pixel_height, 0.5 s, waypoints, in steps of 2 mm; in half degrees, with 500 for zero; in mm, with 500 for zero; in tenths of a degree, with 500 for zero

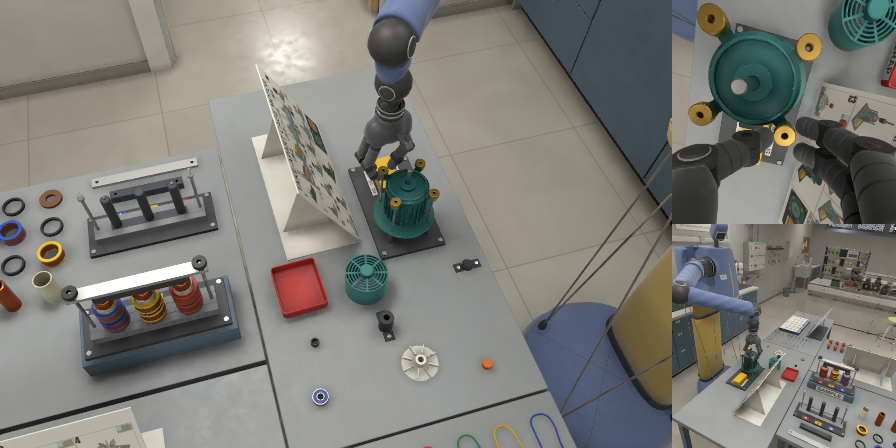R 112 1159 940, -1 100 -1, -89 -1 -45, 21, tips 0 -22 176, 15 21 178, -15 21 178. Base. Camera 1357, 0 83 56, 100 0 0

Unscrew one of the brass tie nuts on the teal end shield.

R383166098500569500501t500500500i500500500m500500500
